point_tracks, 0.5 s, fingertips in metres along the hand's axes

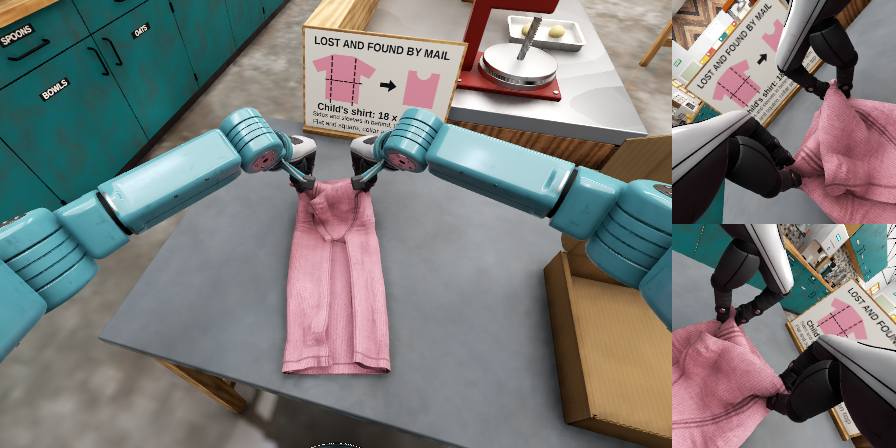R 55 -86 675, 0 54 84, -38 -78 50, 0, tips 16 34 124, 20 48 125, 4 47 125. L -65 -86 674, 0 54 84, -37 78 -50, 1, tips 15 -33 125, 20 -49 125, 2 -48 126. Base. Head 0 52. Camera 556, 0 -62 -79
0: (366.9, 135.6, 0.574)
1: (364.3, 184.1, 0.670)
2: (360.1, 177.1, 0.680)
3 thumb: (0.016, 0.034, 0.124)
4 index: (0.020, 0.048, 0.125)
5 middle: (0.004, 0.047, 0.125)
10: (297.4, 135.6, 0.573)
11: (301.0, 184.4, 0.668)
12: (305.2, 177.2, 0.679)
13 thumb: (0.015, -0.033, 0.125)
14 index: (0.020, -0.049, 0.125)
15 middle: (0.002, -0.048, 0.126)
base: (0.000, 0.000, 0.000)
head: (0.001, 0.908)

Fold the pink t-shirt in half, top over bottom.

0: (368.6, 136.9, 0.551)
1: (365.5, 185.1, 0.650)
2: (361.2, 177.7, 0.659)
3 thumb: (0.018, 0.056, 0.116)
4 index: (0.019, 0.032, 0.117)
5 middle: (0.005, 0.040, 0.121)
10: (295.1, 136.8, 0.549)
11: (299.4, 185.3, 0.648)
12: (303.6, 177.8, 0.657)
13 thumb: (0.018, -0.058, 0.115)
14 index: (0.019, -0.033, 0.118)
15 middle: (0.005, -0.040, 0.121)
